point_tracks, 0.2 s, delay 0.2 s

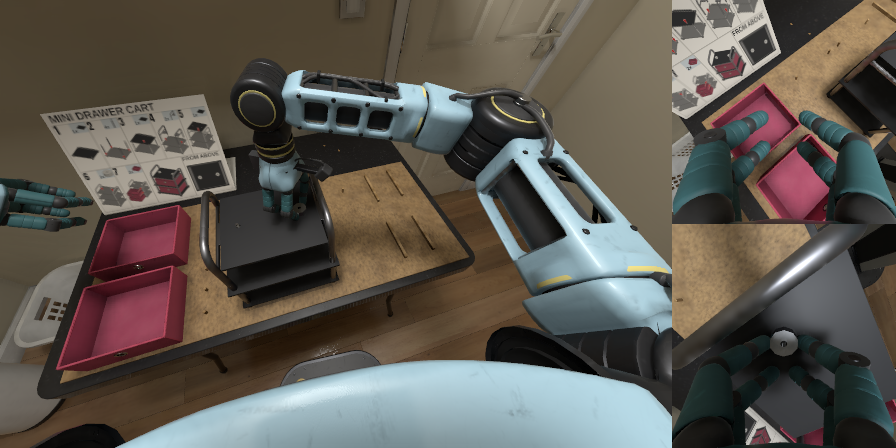R -95 -38 471, 0 58 82, -29 78 -55, 24, tips 18 -20 131, 19 20 131, -19 13 129, -19 -13 129. L -480 -30 404, 23 4 97, 91 33 -23, 30, tips 19 22 131, 19 -24 131, -19 -23 131, -19 22 131. Base. Camera 592, 0 -58 -82
0: (278.1, 158.3, 0.373)
1: (293.8, 197.1, 0.483)
2: (285.4, 212.7, 0.459)
3: (0.018, -0.020, 0.131)
4: (0.019, 0.020, 0.131)
5: (-0.019, 0.013, 0.129)
6: (-0.019, -0.013, 0.129)
10: (-60.3, 195.5, 0.288)
11: (78.0, 210.7, 0.399)
12: (60.4, 202.0, 0.410)
13: (0.019, 0.022, 0.131)
14: (0.019, -0.024, 0.131)
15: (-0.019, -0.023, 0.131)
16: (-0.019, 0.022, 0.131)
base: (0.000, 0.000, 0.000)

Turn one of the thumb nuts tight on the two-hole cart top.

0: (278.7, 165.5, 0.363)
1: (283.7, 203.9, 0.472)
2: (297.8, 219.4, 0.449)
3: (0.018, -0.024, 0.131)
4: (0.019, 0.024, 0.131)
5: (-0.019, 0.023, 0.131)
6: (-0.019, -0.023, 0.131)
10: (-60.0, 195.6, 0.288)
11: (78.1, 210.8, 0.399)
12: (60.6, 202.0, 0.410)
13: (0.019, 0.023, 0.131)
14: (0.019, -0.023, 0.132)
15: (-0.019, -0.024, 0.131)
16: (-0.019, 0.023, 0.131)
